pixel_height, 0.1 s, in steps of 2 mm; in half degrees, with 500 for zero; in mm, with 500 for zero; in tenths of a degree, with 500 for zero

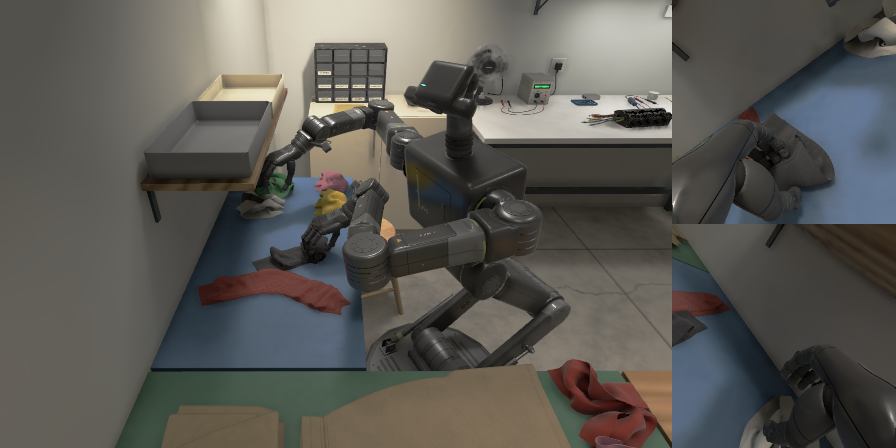R -192 622 1170, -29 94 -19, -77 -34 -53, 54, tips 15 12 125, 21 81 125, 4 81 125, -12 82 122, -28 83 109. L -49 717 975, -22 97 -4, 96 23 17, 39, tips 16 -22 124, 21 -75 125, 4 -77 125, -13 -75 122, -27 -76 109. Base. Camera 1538, 0 55 84, 100 0 0

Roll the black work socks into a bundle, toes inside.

R275185458500500500499t500500500i500500500m500500500l500500500 L317246411501500492484t500489498i500508499m500506499r500505500l500505500 B500500500
